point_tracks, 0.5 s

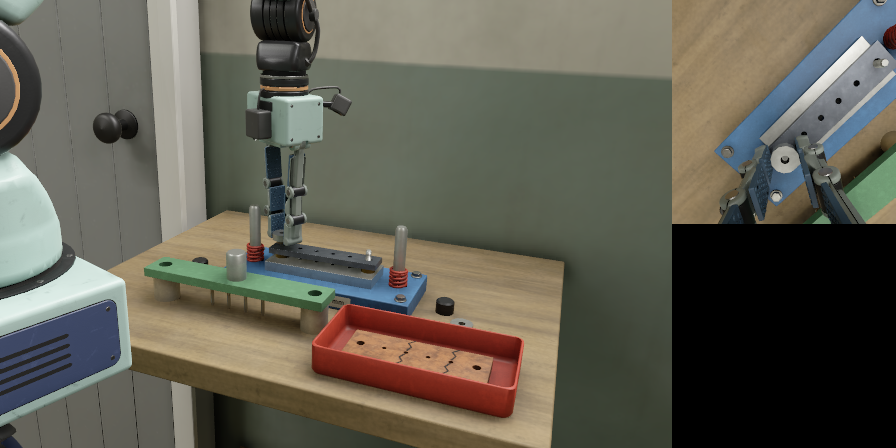R -72 2 848, -3 95 32, 62 26 -73, 27. Base. Camera 355, 3 -95 -31
0: (283.5, 139.8, 0.809)
1: (274.3, 220.2, 0.865)
2: (293.3, 229.2, 0.830)
base: (0.000, 0.000, 0.000)

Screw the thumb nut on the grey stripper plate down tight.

0: (283.5, 139.5, 0.806)
1: (286.1, 222.6, 0.853)
2: (281.5, 227.0, 0.835)
